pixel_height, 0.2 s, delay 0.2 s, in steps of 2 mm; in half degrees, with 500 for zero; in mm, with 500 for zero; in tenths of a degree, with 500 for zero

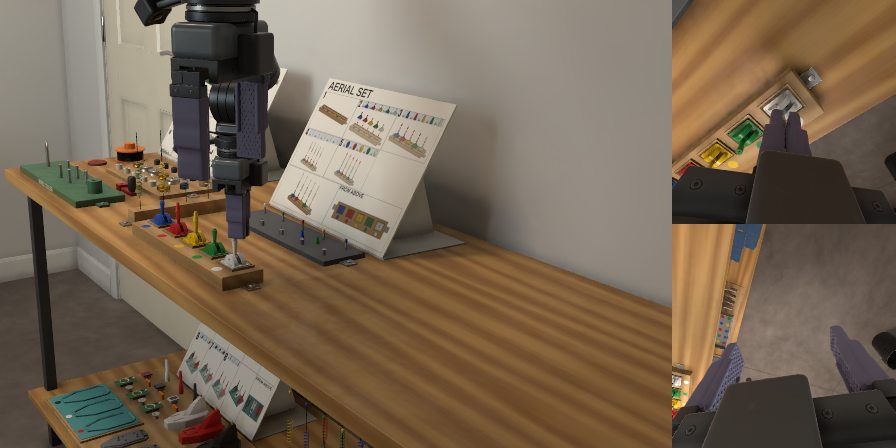R -102 168 784, 0 100 0, -40 0 -92, 94. L -149 402 1305, 0 100 0, -25 0 -97, 6. Base. Camera 1268, 1 29 96, 100 -2 0

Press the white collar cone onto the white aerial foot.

R223154550 L238233429500500500494 B500500500
